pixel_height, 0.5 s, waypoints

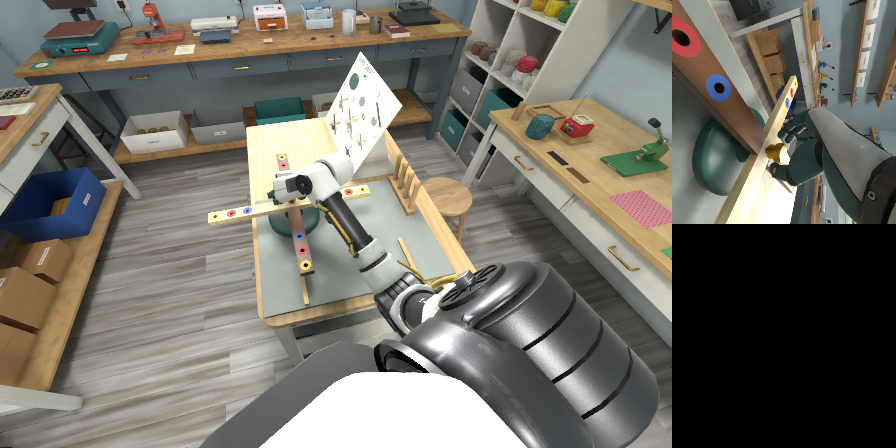R -132 557 539, -14 79 60, -97 0 -24, 40, tips 15 19 125, 24 74 126, 6 74 125, -10 40 61, -22 40 55. Base. Head -37 52. Camera 668, 0 78 62, 100 0 0

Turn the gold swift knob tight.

R289195111478482488500t499501500i500501500m500500500r500500504l501499504 B500500500
